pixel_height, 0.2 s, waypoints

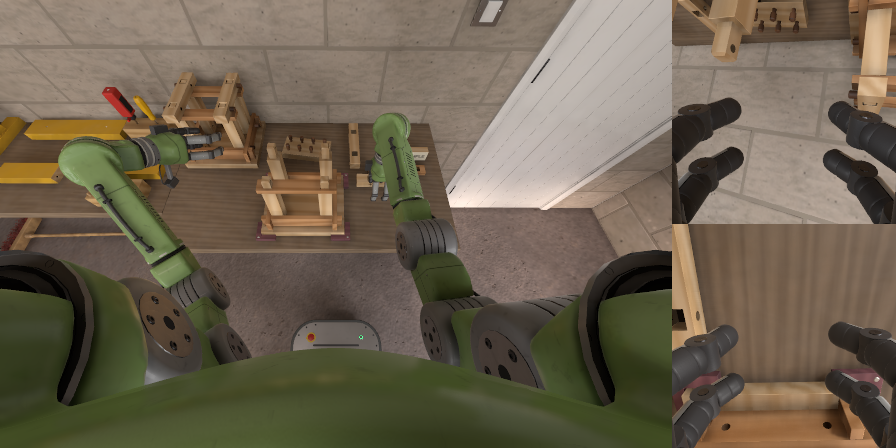R 145 691 492, 1 100 0, 1 0 -100, 57, tips 18 -37 146, 18 37 147, -18 37 147, -18 -37 146. L -336 474 489, 38 53 76, -92 14 36, 55, tips 18 36 146, 18 -35 147, -18 -36 146, -18 36 146. Base. Head 0 63. Camera 824, 1 89 46, 100 -1 0

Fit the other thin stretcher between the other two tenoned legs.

R377187130499500501501t500500500i500500500m500500500r500500500 L209138349500500500501i500500500m500500500r500500500 B531468500
